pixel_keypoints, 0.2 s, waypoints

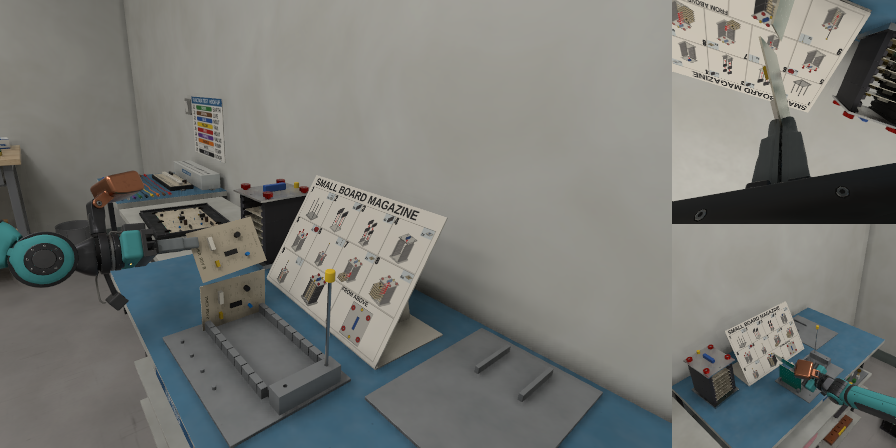R -278 38 728, 80 -8 60, -56 25 79, 1. Base. Camera 463, 4 -95 -32

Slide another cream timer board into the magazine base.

R291529564358513559356517551 B500500500
